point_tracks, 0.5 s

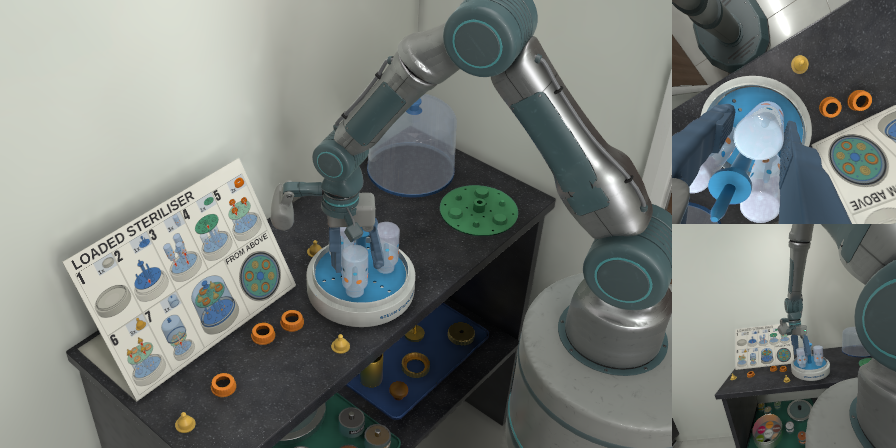R 10 71 1695, 0 77 64, -100 2 -1, 59. Base. Camera 2101, -1 -76 -65
0: (340.0, 211.2, 1.617)
1: (361.5, 260.8, 1.695)
2: (318.8, 261.6, 1.694)
base: (0.000, 0.000, 0.000)

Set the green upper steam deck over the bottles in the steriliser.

0: (358.2, 160.2, 1.584)
1: (377.9, 212.8, 1.662)
2: (336.6, 214.1, 1.660)
